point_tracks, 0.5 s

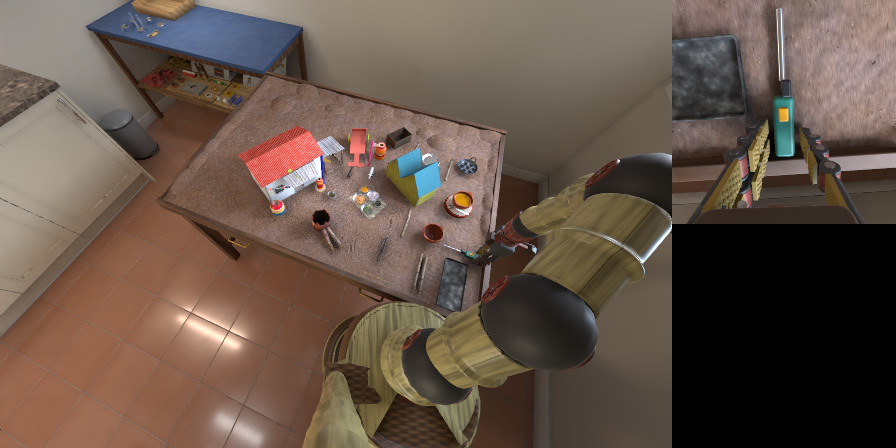R 567 130 957, 0 47 88, 41 -81 43, 38. Base. Head 4 62. Camera 934, 0 -47 -88
0: (496.7, 244.0, 0.851)
1: (477.6, 262.4, 0.944)
2: (479.9, 249.7, 0.969)
base: (0.000, 0.000, 0.000)
head: (0.074, 1.082)

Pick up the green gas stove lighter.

0: (496.7, 243.8, 0.851)
1: (478.1, 259.5, 0.950)
2: (479.4, 252.1, 0.964)
head: (0.073, 1.080)
